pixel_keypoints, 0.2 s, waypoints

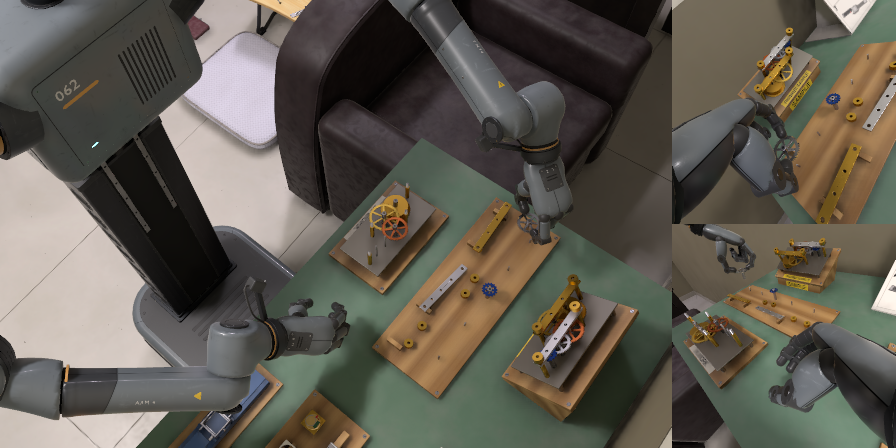R -26 147 1168, 12 -25 96, 96 29 -4, 30, tips 17 23 123, 26 70 125, 6 70 125, -15 71 121. L 346 -2 1189, 1 49 87, -39 -81 45, 17, tips 17 -23 107, 26 -69 109, 6 -44 65, -13 -42 58. Base. Camera 1158, -7 -47 -88

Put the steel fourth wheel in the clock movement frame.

R474666500469617500499631500t500500500i500500500m500499500r500500500 L686437488667485486673500491t501496499i500504499m500500500r500500500 B500500500
